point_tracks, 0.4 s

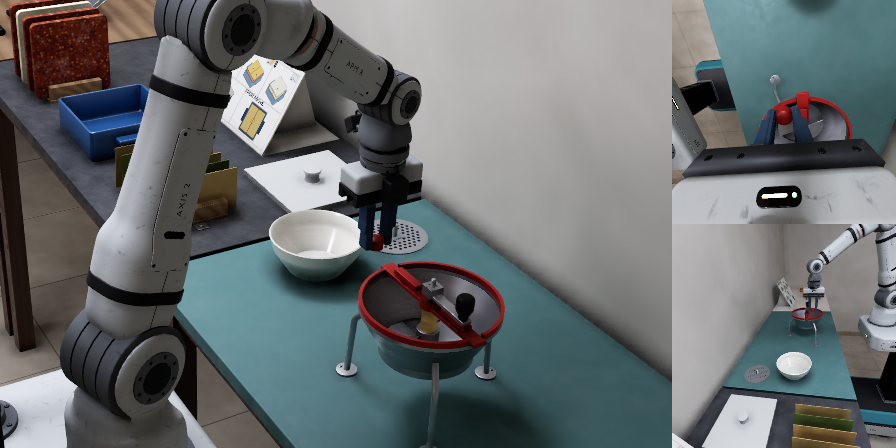R 57 20 1617, -6 86 50, 85 -22 48, 23. Camera 1880, 5 -86 -50
0: (381.7, 162.9, 1.557)
1: (362.3, 240.1, 1.607)
2: (387.0, 233.4, 1.628)

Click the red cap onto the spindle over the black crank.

0: (437.0, 174.4, 1.502)
1: (422.3, 252.3, 1.557)
2: (433.9, 249.0, 1.567)
